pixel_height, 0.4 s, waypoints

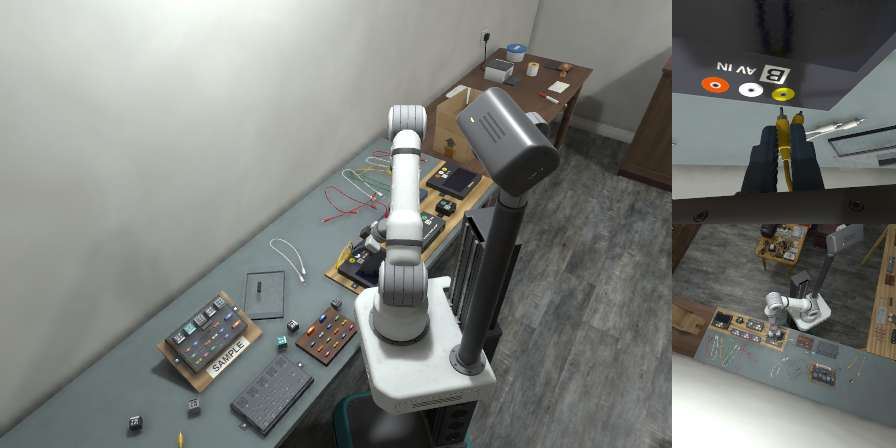R 23 1189 1141, -62 77 16, -26 -1 -96, 9. Base. Camera 1279, -3 68 73, 100 4 0

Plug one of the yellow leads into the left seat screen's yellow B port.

R355250090500500500491 B500500500
